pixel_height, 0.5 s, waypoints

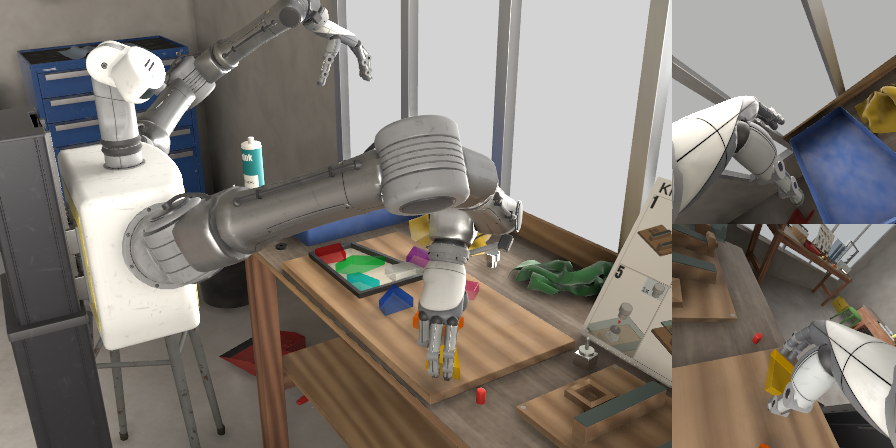R 154 647 966, -1 100 2, -34 1 -94, 71, tips 11 7 134, 26 95 136, 7 95 136, -11 44 71. L 9 356 1744, 0 100 0, -90 0 -44, 104, tips 9 10 133, 25 -112 135, 6 -113 135, -11 -113 131. Camera 688, -2 39 92, 100 4 0

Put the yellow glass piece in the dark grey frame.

R446353041500500500487t501506500i500493500m500491500r500500500 L344077332500500500500
